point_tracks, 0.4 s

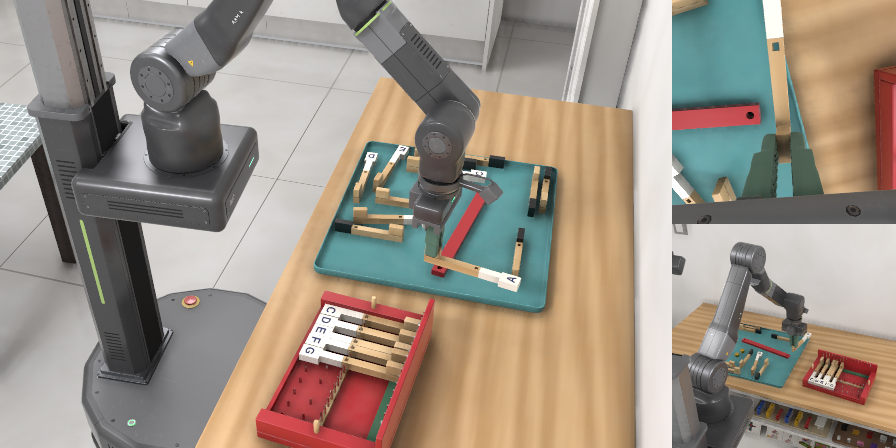R 165 37 1328, 1 77 63, -43 57 -70, 10. Base. Camera 965, -1 -78 -63
0: (438.3, 187.7, 1.252)
1: (436.0, 239.5, 1.338)
2: (429.8, 250.1, 1.317)
base: (0.000, 0.000, 0.000)

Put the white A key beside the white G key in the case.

0: (435.0, 182.0, 1.207)
1: (434.4, 239.1, 1.288)
2: (424.9, 243.7, 1.279)
